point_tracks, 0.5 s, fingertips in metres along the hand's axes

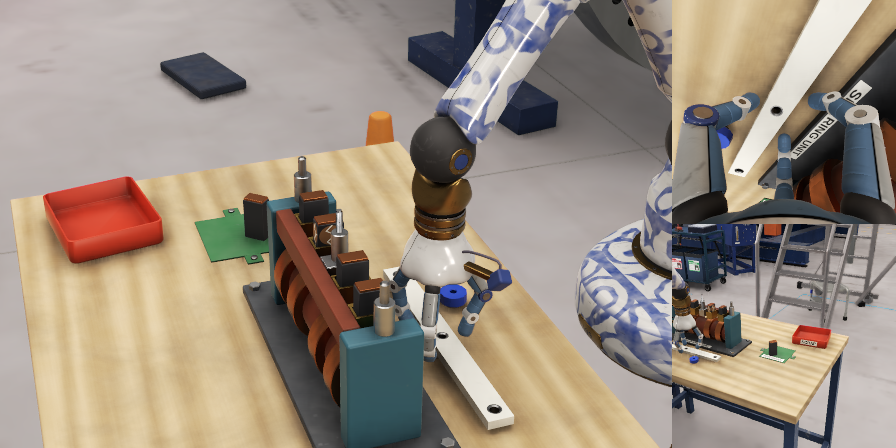R 122 134 1387, 1 86 50, -95 15 -25, 63, tips 0 -40 147, 34 20 147, -34 20 147. Camera 832, -1 -87 -50
0: (437.4, 248.2, 1.327)
1: (464.5, 324.9, 1.398)
2: (402.2, 336.9, 1.377)
3 thumb: (0.000, -0.040, 0.147)
4 index: (0.034, 0.020, 0.147)
5 middle: (-0.034, 0.020, 0.147)

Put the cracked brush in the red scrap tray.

0: (447.2, 205.1, 1.312)
1: (460.5, 295.1, 1.368)
2: (407.2, 294.9, 1.356)
3 thumb: (0.000, -0.031, 0.146)
4 index: (0.027, 0.015, 0.146)
5 middle: (-0.027, 0.015, 0.146)
